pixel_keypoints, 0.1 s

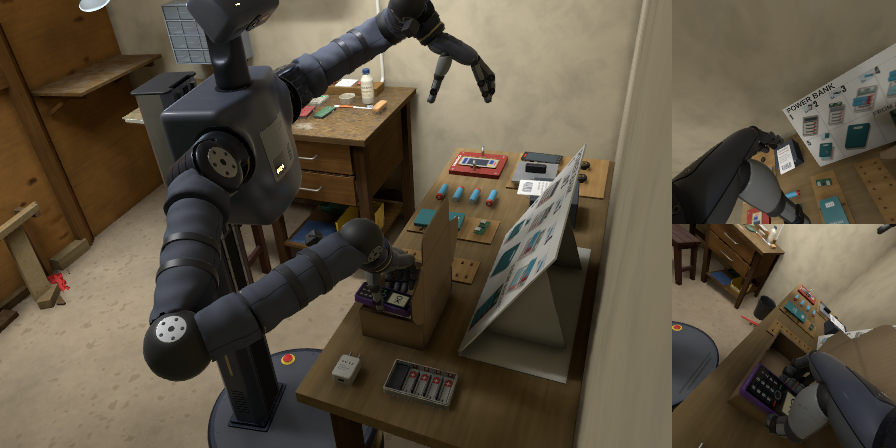R 97 136 1029, 13 85 52, 43 -52 74, 45, tips 15 15 124, 21 75 125, 4 75 126, -13 73 121, -28 71 109. L 264 -271 1140, 12 84 53, -96 -4 27, 96, tips 15 12 123, 21 -106 124, 4 -106 125, -13 -107 122, -28 -104 102. Base. Camera 780, -12 -84 -53

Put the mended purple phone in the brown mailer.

R554514526557601529565578517t501519497i500489498m500493498r500498500l500500500 L622224500594311500650309500 B500500500
